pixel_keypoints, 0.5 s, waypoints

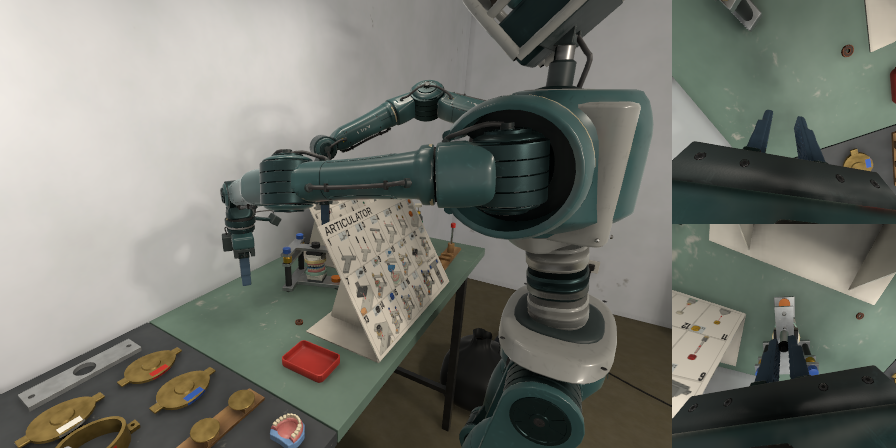R -28 2 1020, 2 95 33, -5 33 -94, 13. L -220 129 909, 1 95 31, 31 30 -91, 32. Base. Camera 510, -1 -95 -32

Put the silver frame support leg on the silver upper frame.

R488448507489509501488513513 L405508500 B500500500
